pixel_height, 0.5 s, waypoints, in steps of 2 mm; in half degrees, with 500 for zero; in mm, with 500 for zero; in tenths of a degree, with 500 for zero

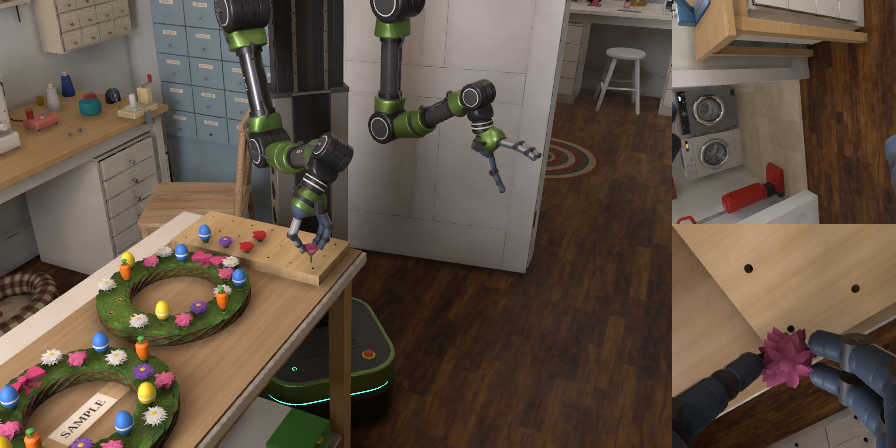R -67 828 1449, 0 100 0, 80 0 59, 29, tips 0 -22 145, 12 24 146, -12 23 147. L 487 747 1701, 60 56 -57, -41 83 39, 126, tips 0 75 145, 12 -74 147, -12 -74 147. Base. Camera 1795, 0 47 88, 100 0 0

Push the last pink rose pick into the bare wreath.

R266234508500500500485t500512496i500490497m500488497 L516171524500501500500 B500500500
